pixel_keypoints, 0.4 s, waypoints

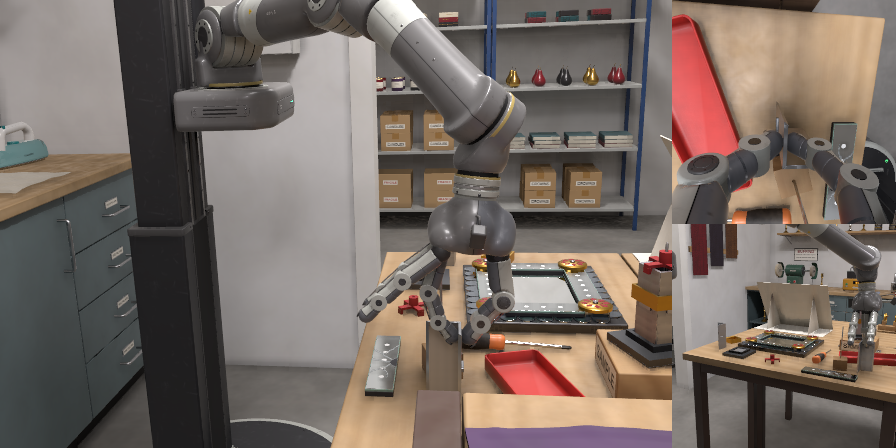R 166 138 955, -8 99 14, -98 -10 15, 0, tips 0 -13 176, 30 124 157, 0 11 179, -30 124 157. Camera 485, -4 -97 -25

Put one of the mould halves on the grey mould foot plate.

R632514499628647499616645499t500519490i500487510m500469483r500487510
